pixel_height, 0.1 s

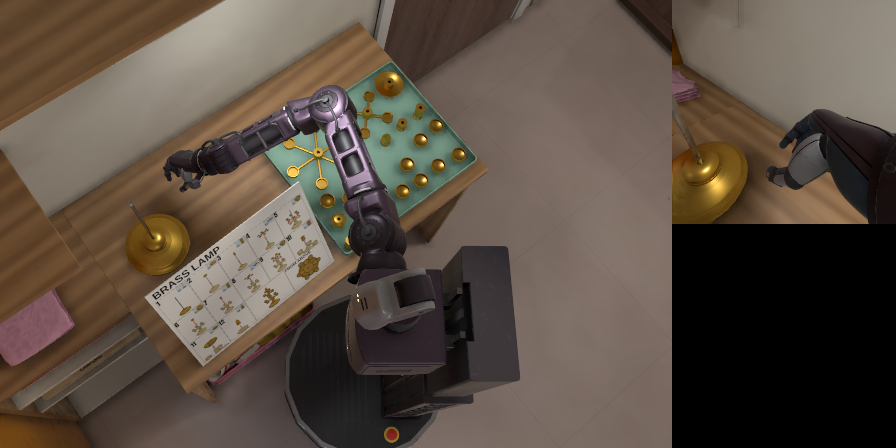R -290 1529 599, -27 91 -33, -77 0 64, 17, tips 13 18 104, 13 59 105, 5 37 62, -8 34 55, -18 33 49. Base. Camera 1688, 6 95 31, 100 -6 0

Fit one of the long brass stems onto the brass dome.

R177178166500506500507t500496500i499505500m500500501r500499500l500501500 B500500500
